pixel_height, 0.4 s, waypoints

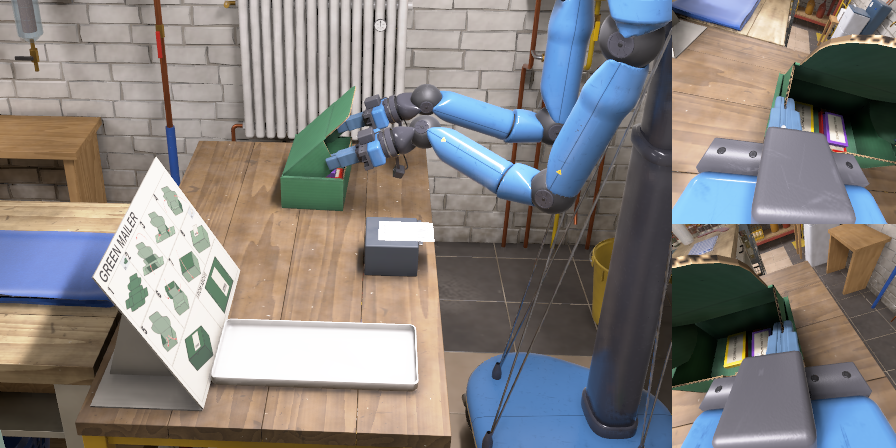R 15 888 1999, -92 37 14, 17 5 98, 2. L -7 887 1794, -93 37 6, 5 -5 100, 2. Base. Camera 1008, 0 51 86, 100 0 0

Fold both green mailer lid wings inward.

R343130104503498511514 L334167105500503511514 B500500500
